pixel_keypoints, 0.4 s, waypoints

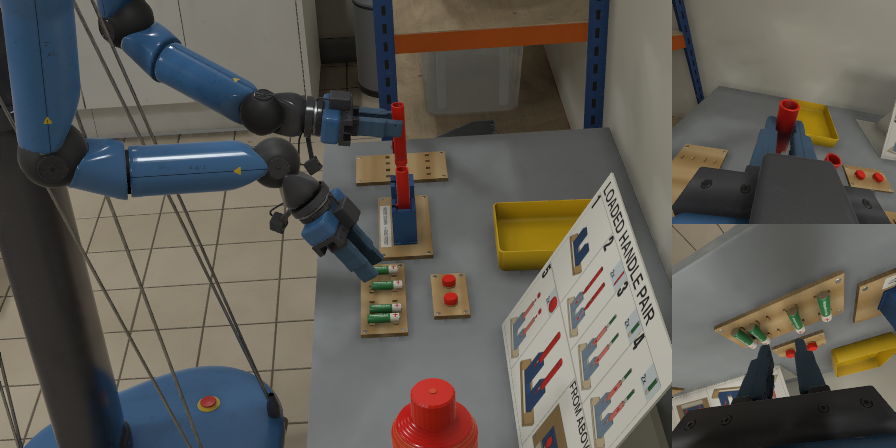R 52 63 1738, 64 69 34, 24 -60 76, 28. L 99 -167 1879, 100 8 4, -2 55 -84, 20. Base. Camera 1075, -8 -84 -54

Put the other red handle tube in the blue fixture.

R481487512531574514532548516 L487341500558354504557346496 B500500500
